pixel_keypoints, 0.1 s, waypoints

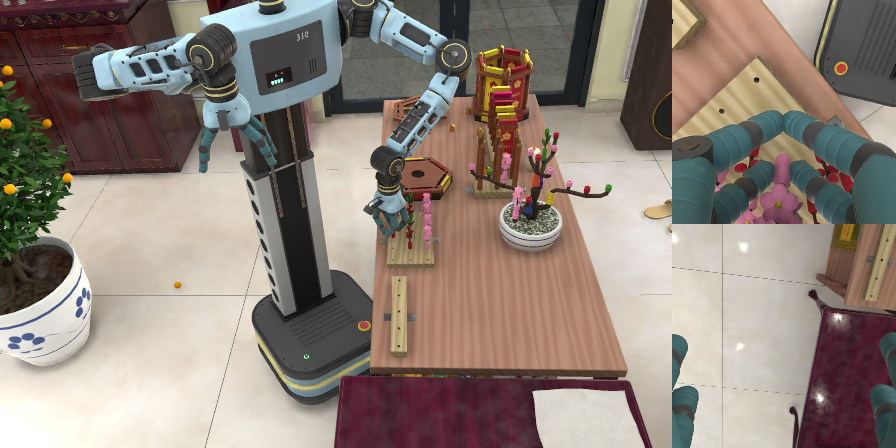R -189 -128 1159, 9 76 64, 99 -10 -3, 112, tips 19 -66 131, 19 66 131, -19 66 131, -19 -66 131. L 151 12 1670, 9 77 63, -69 -41 60, 0, tips 19 6 130, 19 -7 130, -19 -13 131, -19 10 132. Base. Camera 1197, -9 -76 -64

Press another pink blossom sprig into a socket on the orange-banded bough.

R388316500368404500435393500r500500500 L571408474570461476574465475t500498499i500503498m500506498r500493498 B500500500
